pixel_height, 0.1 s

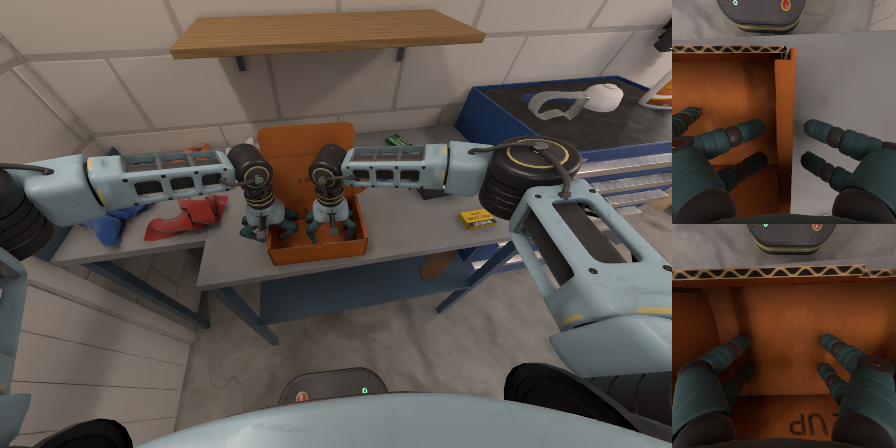R -13 496 357, 0 100 1, -99 0 -12, 73, tips 19 -43 130, 19 46 130, -19 47 131, -19 -43 131. L -161 484 338, -1 100 -1, -99 -1 -13, 33, tips 19 25 109, 19 -24 109, -19 -24 109, -19 24 109. Base. Head -6 52. Camera 513, 0 79 62, 100 0 0

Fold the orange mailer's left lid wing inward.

R331234006500500500499t500500500i500499500m500498500r500499500 L270226066500500500510t500507506i500492506m500492506r500508506 B500500500 E500500
